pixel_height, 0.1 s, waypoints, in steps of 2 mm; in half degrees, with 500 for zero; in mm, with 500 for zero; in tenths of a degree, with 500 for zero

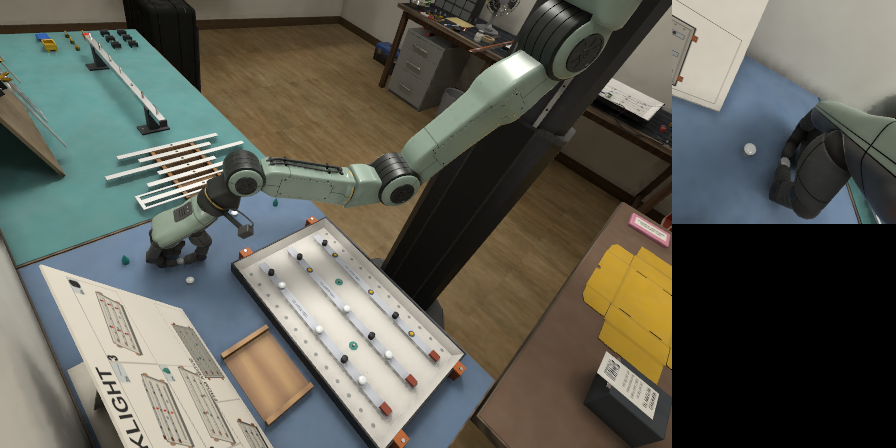R -189 671 462, -4 100 -1, -92 -4 -38, 4, tips 22 38 129, 24 70 131, 8 52 89, -13 49 79. Base. Camera 1469, 17 70 69, 97 -23 0

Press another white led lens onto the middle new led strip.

R179263397500500500499t500500499i500499499m500500496r500500496 B499500500
